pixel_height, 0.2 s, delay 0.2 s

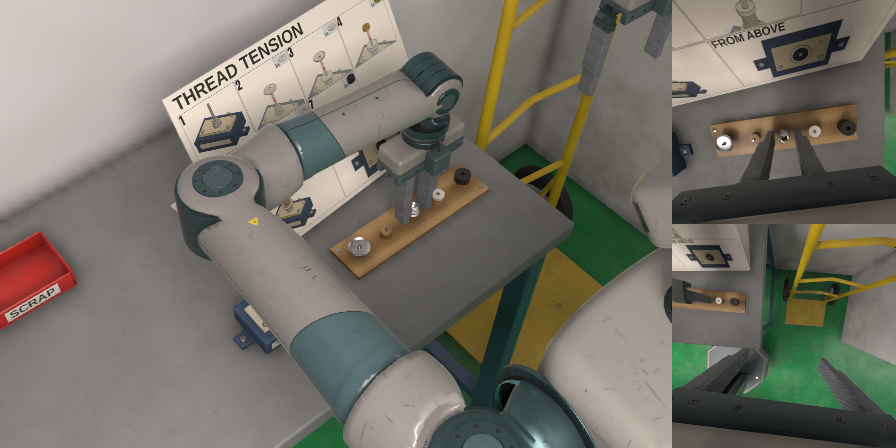R 421 857 963, 0 100 0, 81 0 59, 128. L 130 1065 864, 0 100 0, 77 1 64, 34. Base. Camera 1097, 1 79 62, 100 -1 0

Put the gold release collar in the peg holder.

R620065240500500500500 L413200050500500500500 B500500500
